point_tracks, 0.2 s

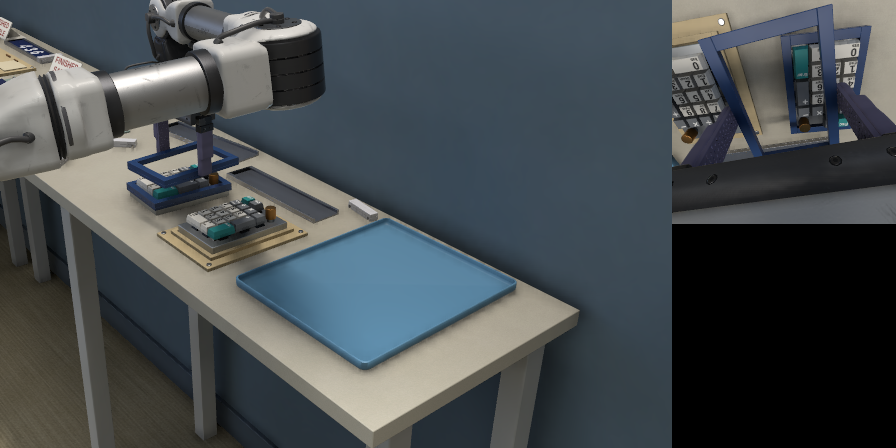R -241 -106 1305, -4 89 46, -71 -34 61, 99. Base. Camera 593, 3 -89 -45
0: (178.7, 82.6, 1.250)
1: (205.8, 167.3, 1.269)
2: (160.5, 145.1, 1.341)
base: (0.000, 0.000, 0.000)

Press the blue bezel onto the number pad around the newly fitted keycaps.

0: (204.3, 96.9, 1.213)
1: (228.5, 183.4, 1.232)
2: (186.9, 161.4, 1.302)
